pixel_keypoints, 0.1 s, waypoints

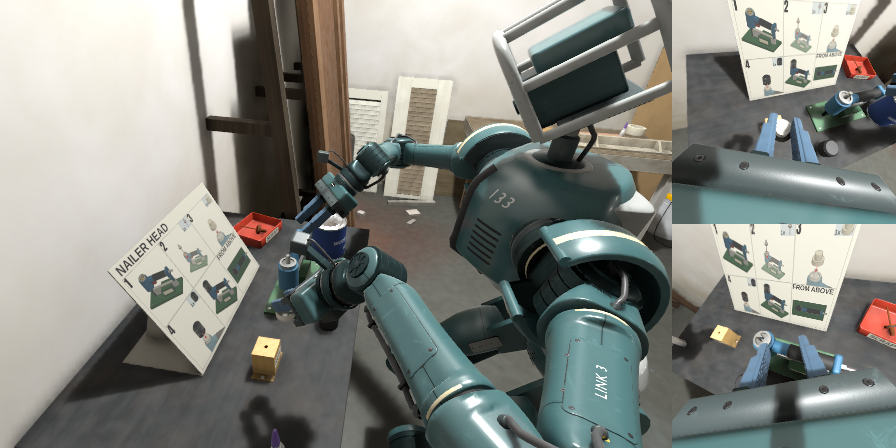R -71 -2 857, -73 67 10, -35 -51 78, 40. L -84 127 629, -65 29 70, 58 -40 71, 20. Base. Camera 1271, 5 -85 -52

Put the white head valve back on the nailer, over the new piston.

R511420561478479563471462561 L498560604465573592453585605 B500500500
